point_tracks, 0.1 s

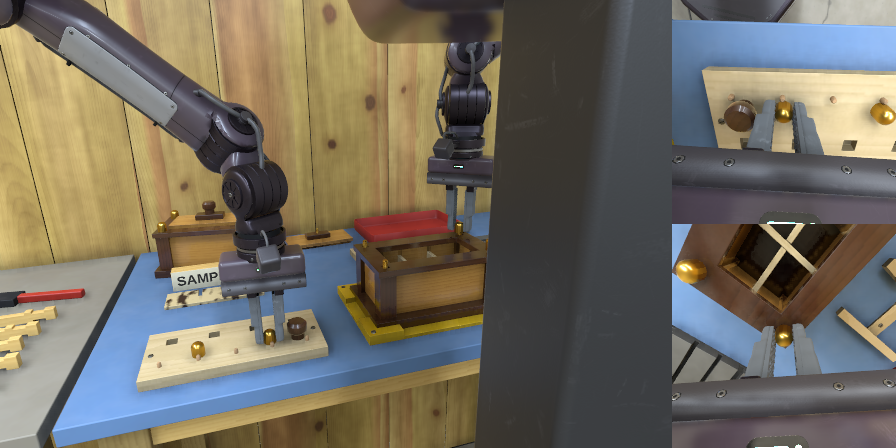R 223 -1 758, 4 96 29, -85 -12 51, 17. L -95 154 600, 4 96 29, -98 10 -18, 17. Base. Camera 351, -4 -96 -29
0: (462.0, 155.5, 0.723)
1: (469.1, 223.7, 0.749)
2: (448.6, 221.2, 0.768)
10: (260.5, 252.3, 0.565)
11: (255.1, 332.9, 0.597)
12: (281.4, 329.2, 0.604)
base: (0.000, 0.000, 0.000)

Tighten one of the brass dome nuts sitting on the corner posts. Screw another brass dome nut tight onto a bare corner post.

0: (462.0, 155.4, 0.723)
1: (466.9, 223.3, 0.751)
2: (450.7, 221.3, 0.766)
10: (260.5, 251.2, 0.565)
11: (261.1, 331.0, 0.599)
12: (275.5, 329.0, 0.602)
